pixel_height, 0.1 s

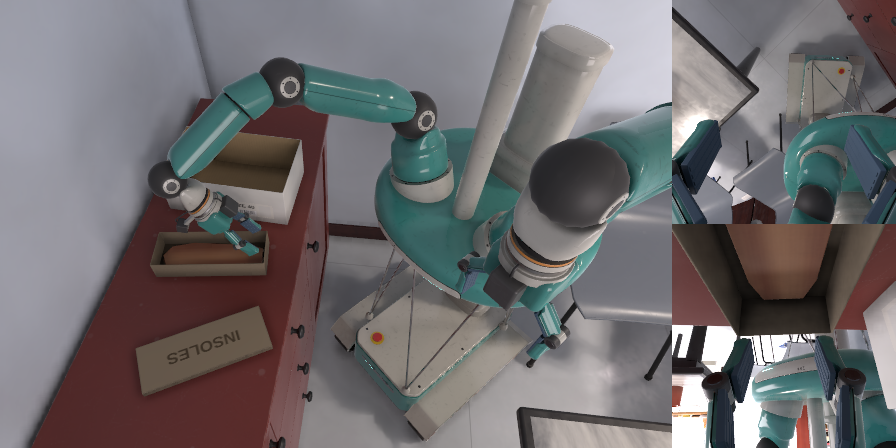R -188 829 623, 57 82 1, -2 0 100, 51. L 195 507 262, 0 100 0, -62 0 78, 96. Camera 910, 0 78 63, 100 0 0

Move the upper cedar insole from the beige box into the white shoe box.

R254242062500500500500
